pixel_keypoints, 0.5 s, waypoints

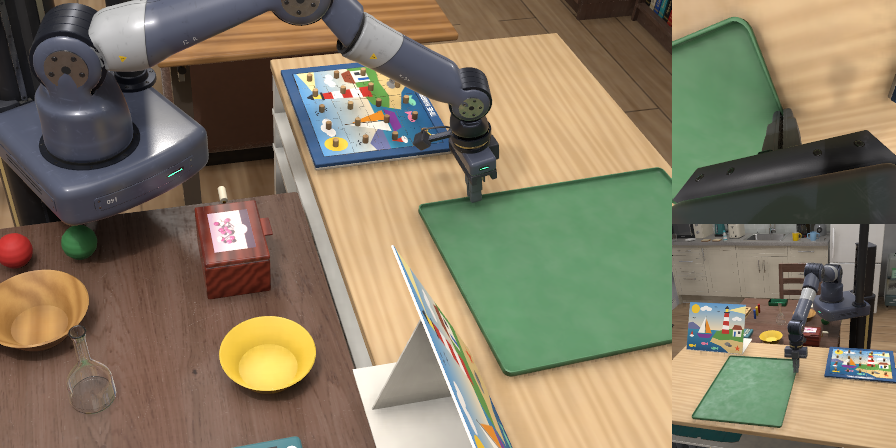R 252 -56 1571, 15 70 69, -26 -65 71, 3. Base. Camera 1011, 3 -75 -66

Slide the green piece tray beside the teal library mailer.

R660472415672550421668540419
